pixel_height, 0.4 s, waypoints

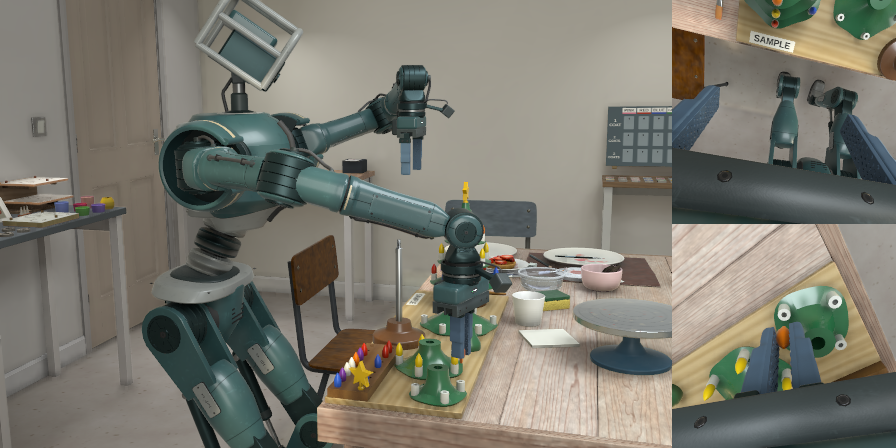R 205 441 1239, 1 100 0, -62 1 -78, 12. L 177 190 1817, -1 100 0, -31 -1 -95, 110. Base. Camera 535, 0 18 98, 100 2 0

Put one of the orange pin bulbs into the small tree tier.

R460361071500500500497 L410166345
